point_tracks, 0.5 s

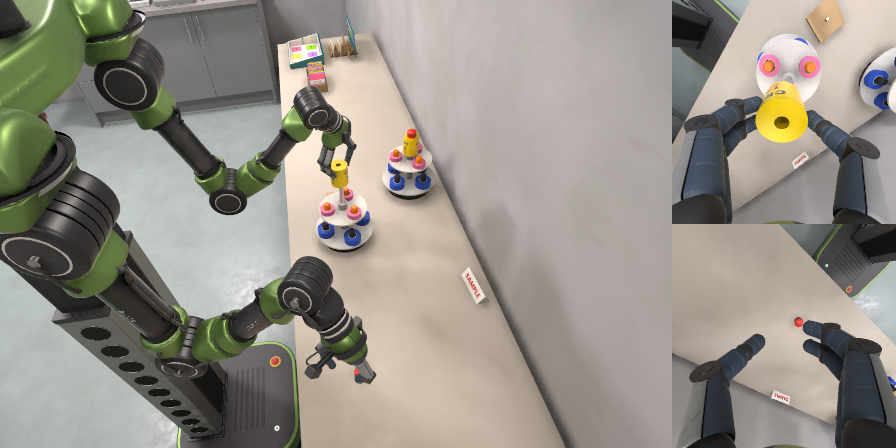R 21 281 779, 7 67 74, -77 -43 47, 41, tips 0 -30 146, 12 29 146, -12 29 146. L 9 -165 1152, 6 68 73, 73 -53 43, 44, tips 0 30 145, 12 -31 146, -12 -31 147. Base. Camera 1044, -7 -68 -73
0: (342.5, 338.8, 0.690)
1: (358.5, 376.6, 0.764)
2: (333.9, 357.6, 0.793)
3: (0.000, -0.030, 0.146)
4: (0.012, 0.029, 0.146)
5: (-0.012, 0.029, 0.146)
10: (335.4, 130.4, 1.064)
11: (345.9, 160.5, 1.166)
12: (329.8, 171.0, 1.138)
13: (0.000, 0.030, 0.145)
14: (0.012, -0.031, 0.146)
15: (-0.012, -0.031, 0.147)
base: (0.000, 0.000, 0.000)

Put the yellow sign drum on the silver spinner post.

0: (342.5, 338.5, 0.690)
1: (358.7, 376.5, 0.764)
2: (333.8, 357.3, 0.793)
3: (0.000, -0.031, 0.145)
5: (-0.012, 0.028, 0.146)
10: (336.9, 136.6, 1.094)
11: (345.3, 166.6, 1.192)
12: (333.3, 174.5, 1.171)
13: (0.000, 0.017, 0.142)
14: (0.012, -0.021, 0.144)
15: (-0.012, -0.019, 0.145)
